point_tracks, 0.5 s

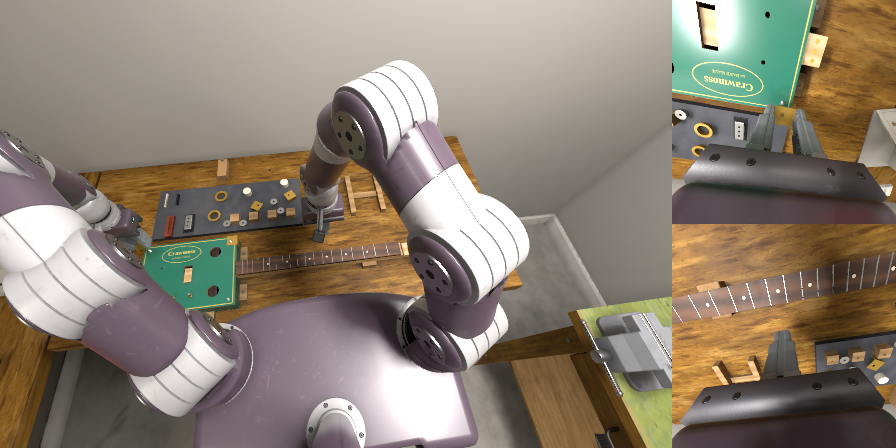R -31 12 764, 0 48 88, -99 12 -6, 0. L -507 49 755, 1 48 87, -99 12 -6, 28. Base. Camera 785, 0 -48 -88
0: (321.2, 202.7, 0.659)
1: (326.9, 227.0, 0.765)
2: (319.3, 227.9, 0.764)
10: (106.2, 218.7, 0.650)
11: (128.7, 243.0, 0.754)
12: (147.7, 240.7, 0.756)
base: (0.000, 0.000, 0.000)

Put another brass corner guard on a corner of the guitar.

0: (321.1, 202.7, 0.659)
1: (326.8, 227.0, 0.765)
2: (319.2, 227.9, 0.764)
10: (109.4, 220.8, 0.662)
11: (136.5, 243.8, 0.766)
12: (144.5, 242.8, 0.768)
